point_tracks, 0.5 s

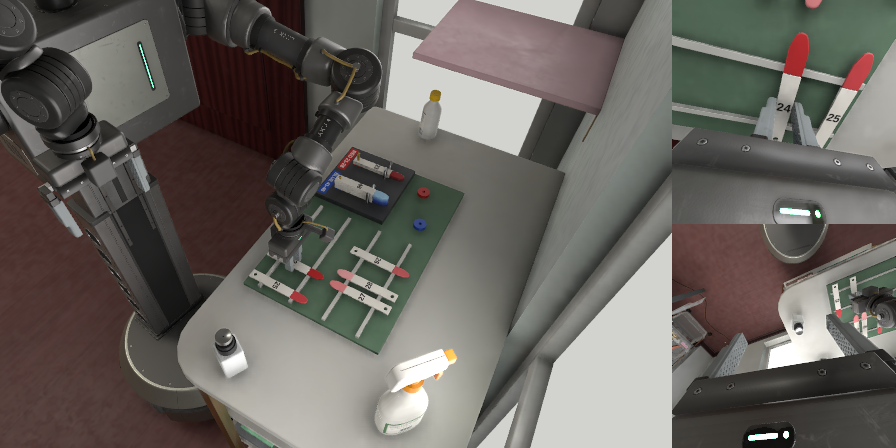R -348 -30 727, -2 64 77, 63 -59 51, 110. L -101 88 1121, -2 64 77, -49 66 -57, 22. Base. Camera 952, 2 -64 -77
0: (77.0, 143.7, 0.635)
1: (69.6, 228.9, 0.694)
2: (143.4, 180.5, 0.760)
10: (289.7, 228.2, 1.029)
11: (287.3, 266.6, 1.109)
12: (296.9, 254.0, 1.133)
base: (0.000, 0.000, 0.000)

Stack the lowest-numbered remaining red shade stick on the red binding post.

0: (77.0, 143.6, 0.635)
1: (69.6, 228.8, 0.695)
2: (143.4, 180.4, 0.760)
10: (289.3, 226.1, 1.024)
11: (287.6, 263.8, 1.106)
12: (295.8, 253.2, 1.126)
